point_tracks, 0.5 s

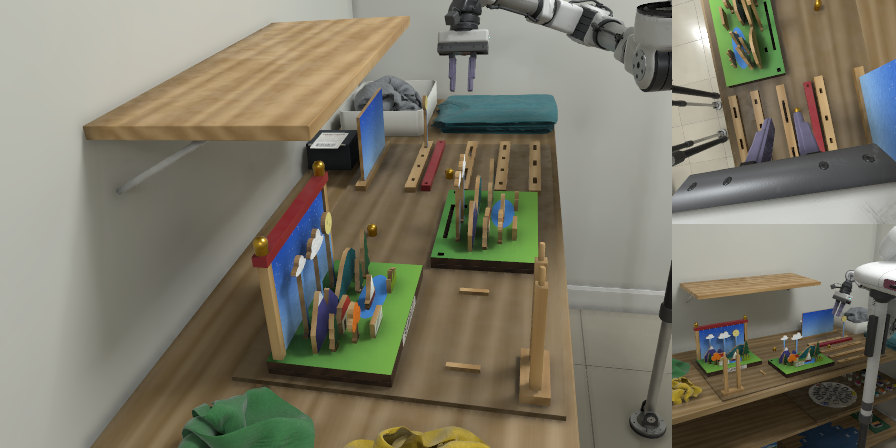R 286 -315 1440, -3 100 8, -96 -5 27, 28. Base. Camera 635, -9 -89 -45
0: (462.8, 31.3, 1.431)
1: (471.3, 84.8, 1.433)
2: (449.7, 85.1, 1.446)
base: (0.000, 0.000, 0.000)

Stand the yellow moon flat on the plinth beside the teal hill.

0: (442.8, 26.9, 1.516)
1: (452.5, 77.3, 1.554)
2: (432.9, 77.6, 1.567)
